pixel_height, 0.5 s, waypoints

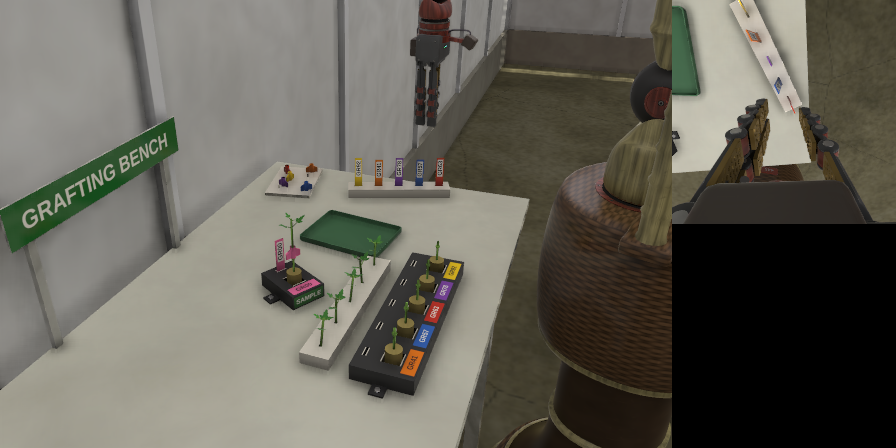R 204 469 1379, 0 100 0, 42 0 91, 37. Base. Camera 669, -1 48 88, 100 1 0

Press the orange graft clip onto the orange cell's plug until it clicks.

R348128138500570500480 B500500500
